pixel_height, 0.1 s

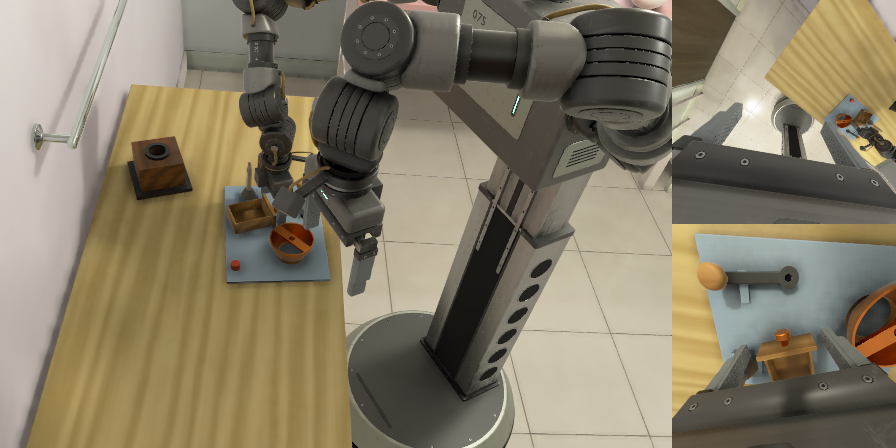R -18 1148 1176, 0 100 0, 40 0 -92, 99. L 70 641 581, 0 100 0, -48 0 88, 110. Base. Camera 1194, 8 71 70, 99 -11 0

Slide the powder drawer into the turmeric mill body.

R272207033500500500502 L332250554 B500500500
